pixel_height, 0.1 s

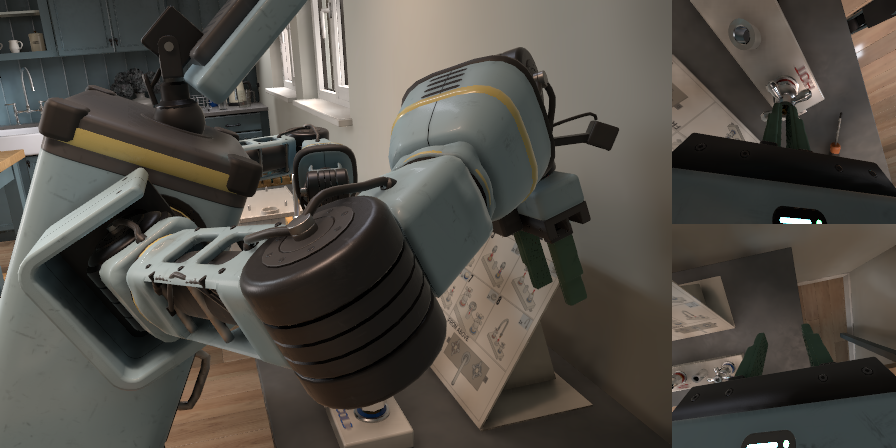R 212 254 575, 30 95 0, 26 -8 -96, 48. L -30 444 982, 0 100 1, -85 0 53, 8. Base. Camera 570, -2 29 96, 100 7 0

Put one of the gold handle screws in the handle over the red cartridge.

R555282315 L336302124500500500492 B500500500
